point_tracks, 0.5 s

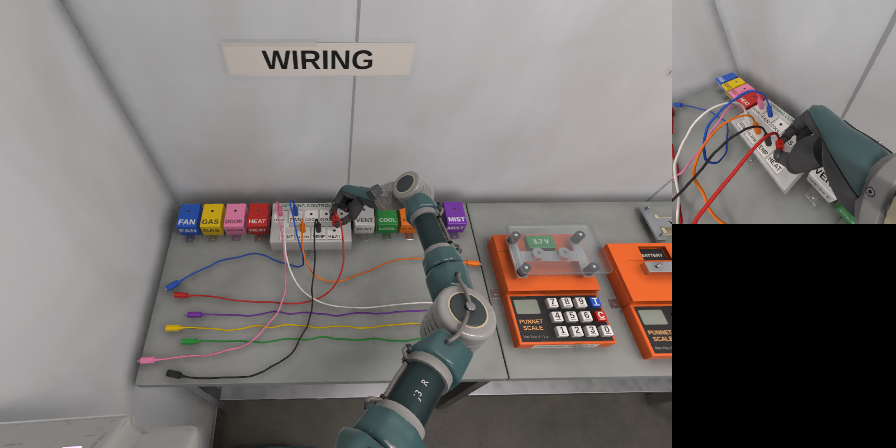R 1 -11 979, -54 69 49, -52 -72 46, 2, tips 16 36 124, 16 60 126, 7 45 62, -10 43 56, -22 42 51. Base. Camera 910, 1 -54 -84
0: (362.5, 183.5, 0.921)
1: (337.6, 221.9, 0.974)
2: (333.1, 215.6, 0.984)
3: (0.016, 0.036, 0.124)
4: (0.016, 0.060, 0.126)
5: (0.007, 0.045, 0.062)
6: (-0.010, 0.043, 0.056)
7: (-0.022, 0.042, 0.051)
base: (0.000, 0.000, 0.000)

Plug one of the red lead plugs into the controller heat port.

0: (361.6, 188.3, 0.935)
1: (337.1, 225.4, 0.990)
2: (333.1, 219.7, 0.999)
3: (0.018, 0.052, 0.118)
4: (0.019, 0.044, 0.120)
6: (-0.011, 0.042, 0.056)
7: (-0.021, 0.041, 0.051)
